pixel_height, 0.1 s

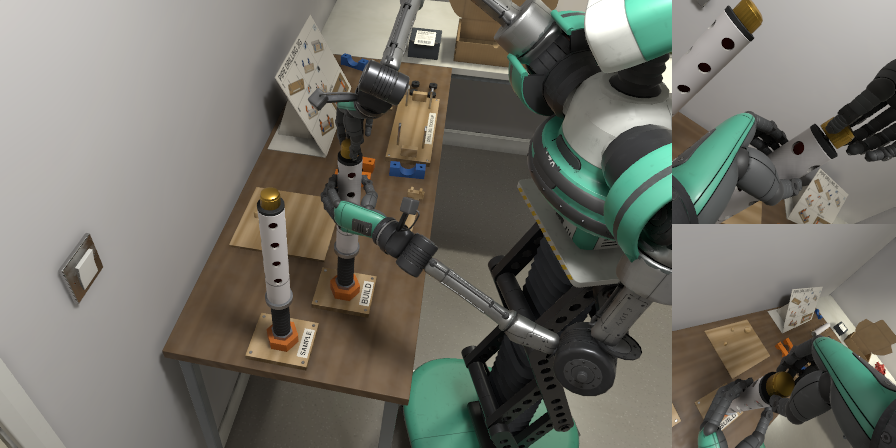R 35 660 882, -1 100 0, -28 0 96, 28, tips 14 24 124, 21 68 126, 4 67 125, -12 62 122, -27 65 109. L 34 745 879, -10 -2 100, 100 0 10, 42, tips 15 -15 124, 21 -72 126, 4 -72 126, -12 -72 122, -27 -69 109. Base. Camera 1114, 1 70 71, 100 -1 0

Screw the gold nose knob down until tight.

R349145455500512500485t504520495i499488497m501493498r500500500l500500500 L347180369500500500485t501467492i499518495m501509497r500506499l500502500 B500500500
